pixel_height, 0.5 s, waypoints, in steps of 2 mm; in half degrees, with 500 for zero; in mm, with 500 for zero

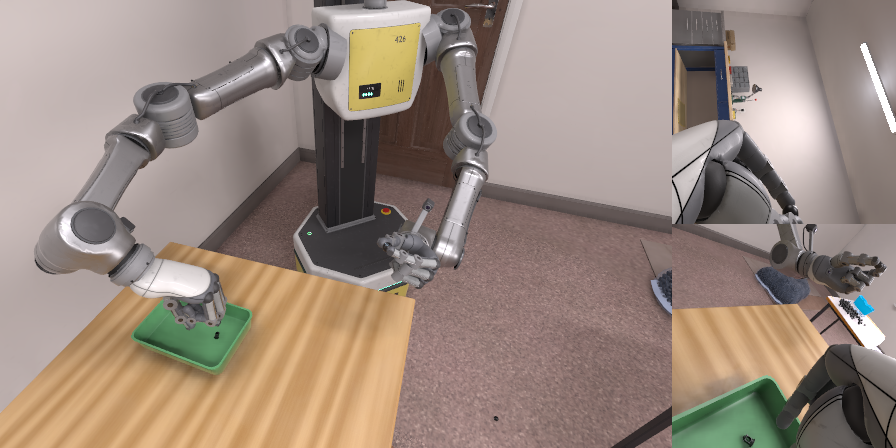R -232 509 348, 1 99 -11, 99 0 12, 15, tips 15 27 134, 16 69 136, 7 46 80, -11 44 71. L 80 369 379, -70 -62 -36, -46 0 89, 0, tips 17 -39 134, 18 -62 135, 7 -49 68, -11 -47 60. Camera 1273, 0 64 76, 100 1 0

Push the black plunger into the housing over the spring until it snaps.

R203319382500500500491t501510499i501493498m500501500r500500500 L389248452t500466484i507535480m500500500r500501500
